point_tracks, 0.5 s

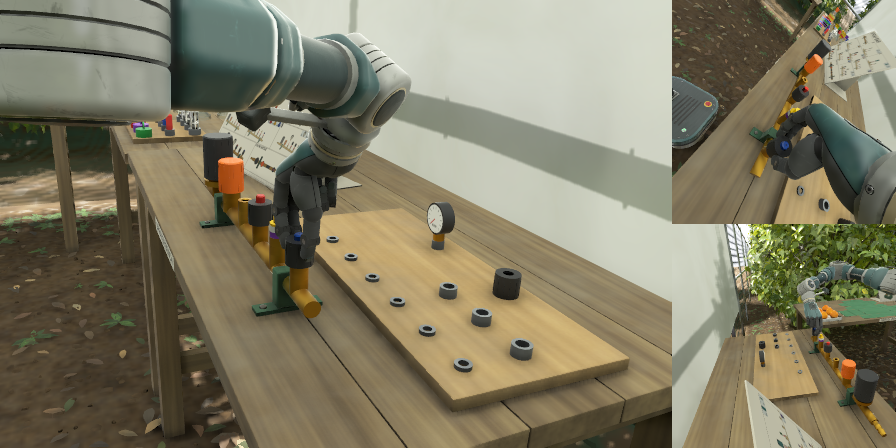R -44 22 701, -5 95 32, -44 -31 84, 27, tips 15 23 124, 24 65 125, 7 65 126, -10 43 56, -22 42 51. Base. Camera 369, 4 -94 -34
0: (300.5, 140.9, 0.663)
1: (305.5, 248.3, 0.681)
2: (290.2, 234.9, 0.721)
3: (0.015, 0.023, 0.124)
4: (0.024, 0.065, 0.125)
5: (0.007, 0.065, 0.126)
6: (-0.010, 0.043, 0.056)
7: (-0.022, 0.042, 0.051)
base: (0.000, 0.000, 0.000)

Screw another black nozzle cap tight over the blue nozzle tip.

0: (301.3, 140.9, 0.662)
1: (297.8, 245.9, 0.687)
2: (298.6, 235.9, 0.718)
3: (0.019, 0.038, 0.121)
4: (0.023, 0.060, 0.124)
5: (0.006, 0.058, 0.123)
6: (-0.011, 0.042, 0.056)
7: (-0.021, 0.041, 0.052)
